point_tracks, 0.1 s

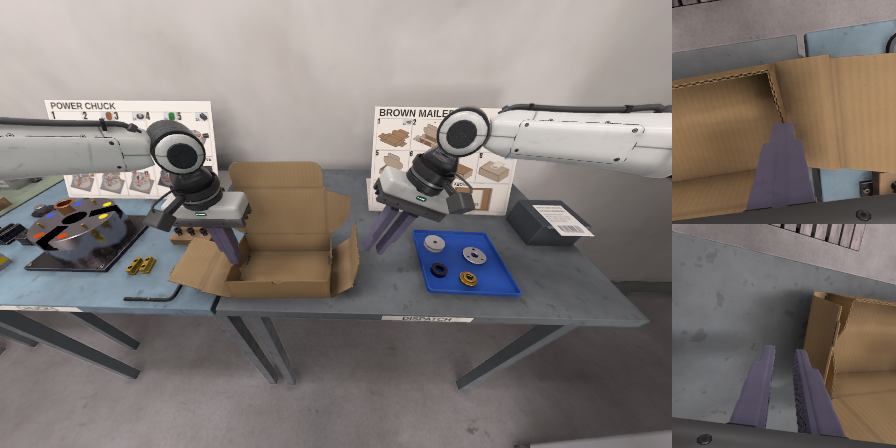R 83 46 478, -37 68 63, -93 -27 -26, 20. L -227 73 502, 0 70 71, -100 -1 2, 0. Base. Head -5 43. Camera 457, 0 -73 -68
0: (405.8, 202.9, 0.402)
1: (381.8, 246.7, 0.483)
2: (365.4, 242.1, 0.473)
10: (213.0, 216.9, 0.416)
11: (229.4, 255.5, 0.502)
12: (238.2, 255.6, 0.501)
base: (0.000, 0.000, 0.000)
head: (-0.092, 0.752)

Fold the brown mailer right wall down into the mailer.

0: (389.8, 198.5, 0.398)
1: (377.7, 245.1, 0.483)
2: (349.1, 239.0, 0.469)
10: (214.9, 224.3, 0.425)
11: (230.3, 262.1, 0.509)
12: (239.0, 262.3, 0.508)
